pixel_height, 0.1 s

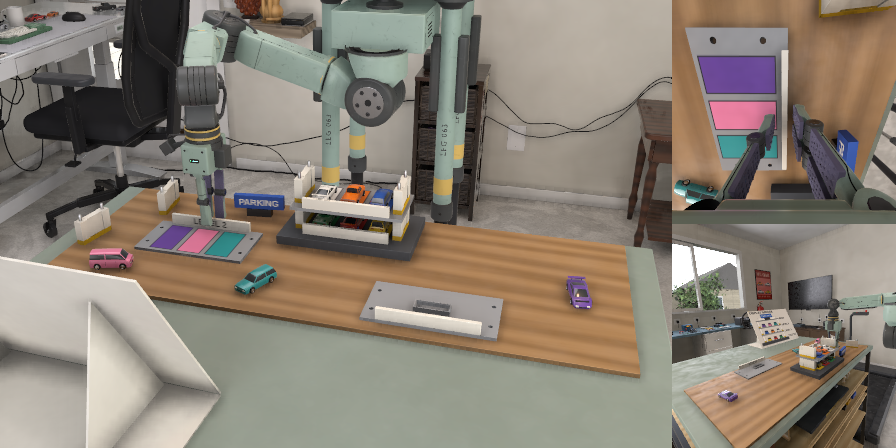R -242 600 1258, 0 100 0, 28 0 96, 22. Base. Camera 646, 0 45 90, 100 1 0

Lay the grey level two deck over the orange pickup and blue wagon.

R210216036500500500478 B500500500
